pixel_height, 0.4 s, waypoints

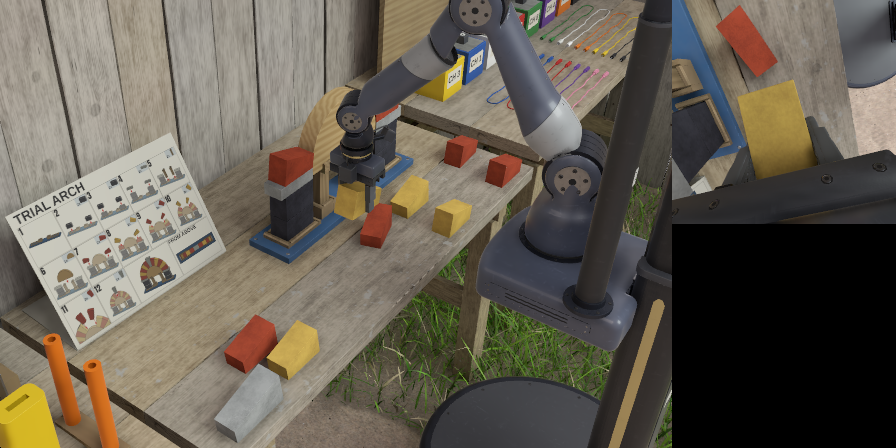R 56 1017 1475, 4 100 4, 81 -1 -59, 50. Base. Camera 1197, 0 59 81, 100 -1 0

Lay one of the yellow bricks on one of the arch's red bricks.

R315147271490500508491 B500500500
